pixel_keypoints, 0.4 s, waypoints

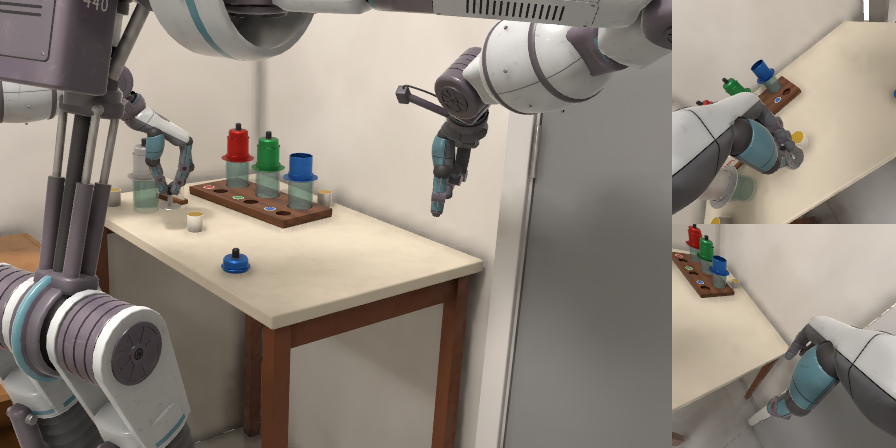R 184 -47 1476, -14 92 36, 30 -31 90, 51, tips 21 9 153, 21 107 155, 9 54 93. L -351 -83 1804, -5 95 30, -84 12 -53, 2, tips 21 -46 154, 34 -66 155, 9 -71 155. Base. Camera 581, 4 -95 -30

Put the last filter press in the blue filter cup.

R600362553567455563581436561t500500500i500500500m500500500 L358314538355397537360395537t501492498i499505498m500504498 B500500500
